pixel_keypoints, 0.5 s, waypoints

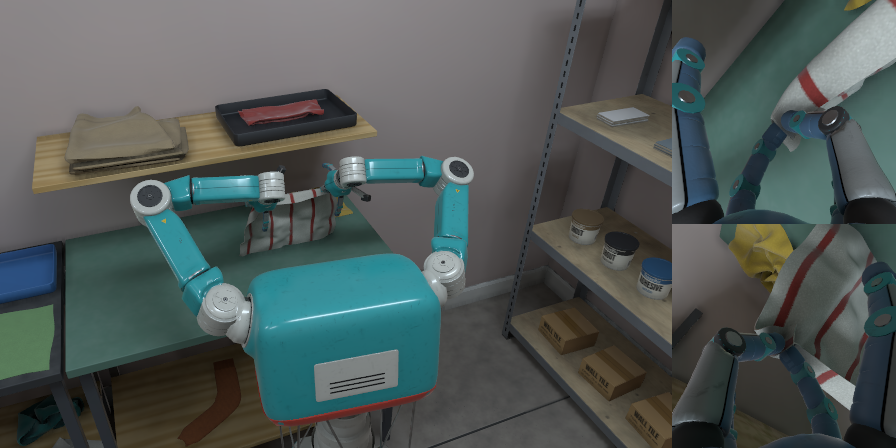R -15 -104 1711, -28 16 95, -93 20 -31, 0, tips 0 -9 120, 75 0 122, 0 4 119, -76 0 122. L -223 -60 1635, -28 15 95, 93 -20 31, 0, tips 0 6 120, 76 0 122, 0 -6 120, -76 0 122. Base. Camera 1858, 0 -83 -55

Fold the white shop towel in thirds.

R511456495505480493496483491t500509495i500500500m500485490r500500500 L433479494432503491425505491t500490494i500500500m500516489r499500499 B499500500
